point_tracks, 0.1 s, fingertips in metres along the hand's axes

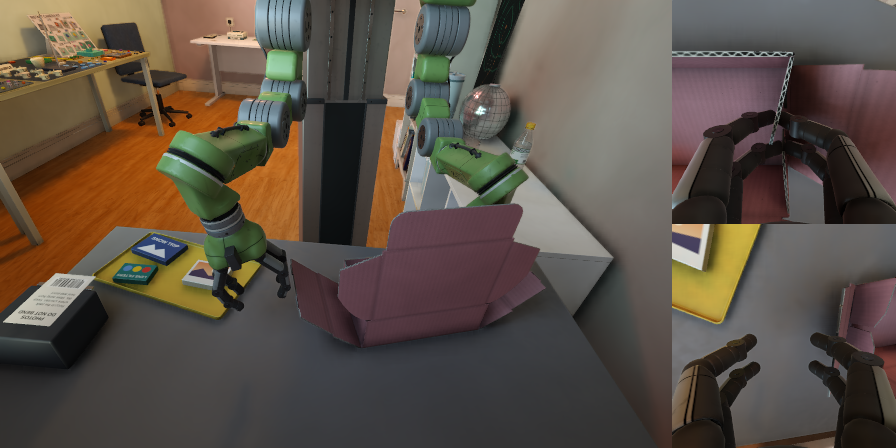R -136 117 595, 19 77 61, 96 -27 5, 59, tips 19 -38 147, 18 38 147, -18 38 147, -18 -38 147. L 262 130 719, -6 82 57, 98 -6 19, 0, tips 18 -2 141, 18 -15 144, -18 -7 139, -18 7 139. Base. Camera 541, 6 -82 -57
0: (233.1, 238.9, 0.522)
1: (236.6, 295.4, 0.593)
2: (279.9, 282.8, 0.597)
3 thumb: (0.019, -0.038, 0.147)
4 index: (0.018, 0.038, 0.147)
5 middle: (-0.018, 0.038, 0.147)
6 ring: (-0.018, -0.038, 0.147)
10: (473.4, 239.4, 0.651)
11: (461.2, 283.2, 0.721)
12: (452.7, 284.1, 0.717)
13 thumb: (0.018, -0.002, 0.141)
14 index: (0.018, -0.015, 0.144)
15 middle: (-0.018, -0.007, 0.139)
16 ring: (-0.018, 0.007, 0.139)
base: (0.000, 0.000, 0.000)

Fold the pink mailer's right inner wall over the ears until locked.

0: (253.6, 243.6, 0.532)
1: (258.2, 298.5, 0.604)
2: (300.2, 284.4, 0.606)
10: (472.9, 241.0, 0.653)
11: (460.6, 284.4, 0.723)
12: (452.2, 285.3, 0.720)
13 thumb: (0.019, -0.011, 0.135)
14 index: (0.018, 0.000, 0.137)
15 middle: (-0.018, 0.004, 0.134)
16 ring: (-0.018, -0.004, 0.134)
